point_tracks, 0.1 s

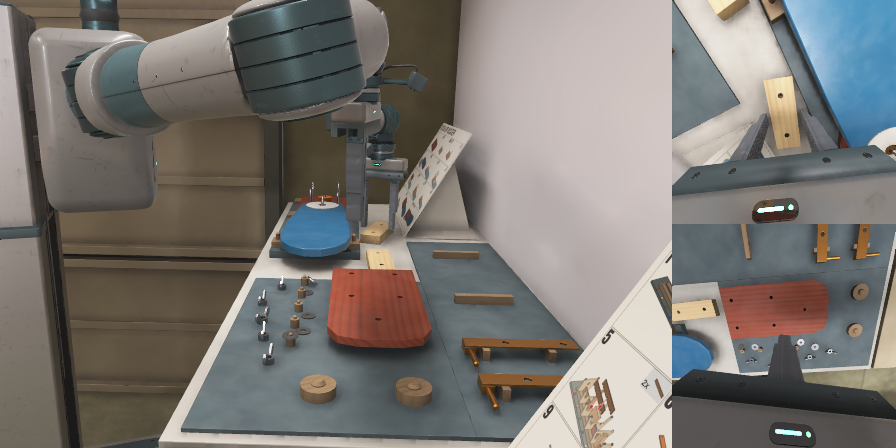R 29 -18 837, -2 97 25, -25 24 -94, 0. L 106 -2 1382, -2 97 24, -94 -10 32, 60. Base. Camera 360, 2 -97 -24
0: (356.2, 132.0, 0.807)
1: (355.3, 209.9, 0.846)
2: (352.5, 212.7, 0.827)
10: (378.7, 175.2, 1.353)
11: (361.7, 220.7, 1.395)
12: (392.2, 223.9, 1.369)
base: (0.000, 0.000, 0.000)

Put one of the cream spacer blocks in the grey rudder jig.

0: (356.2, 131.9, 0.807)
1: (355.3, 209.8, 0.846)
2: (352.5, 212.7, 0.827)
10: (378.7, 178.2, 1.355)
11: (361.9, 223.6, 1.397)
12: (392.3, 226.8, 1.371)
